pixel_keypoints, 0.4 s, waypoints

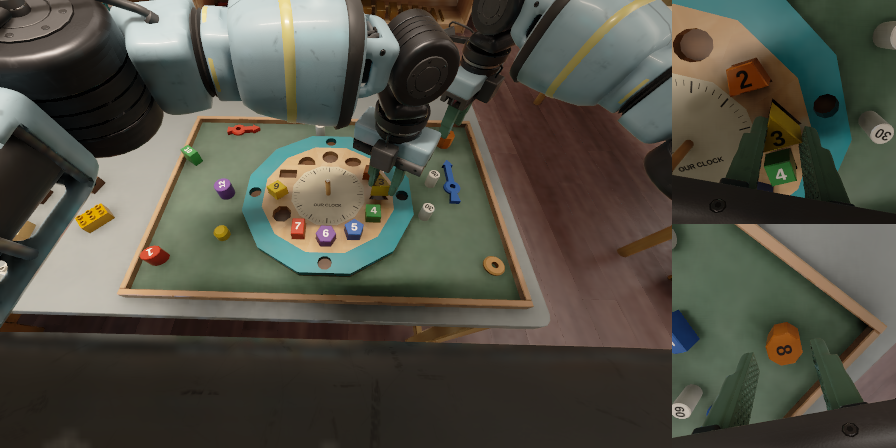R 241 -207 536, 0 50 87, 69 -63 36, 45. L 85 -72 456, 0 50 87, 85 45 -26, 28. Base. Head 1 60. Camera 422, 0 -50 -87

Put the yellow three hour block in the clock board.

R636279535 L558369531556453526535440522 B500500500
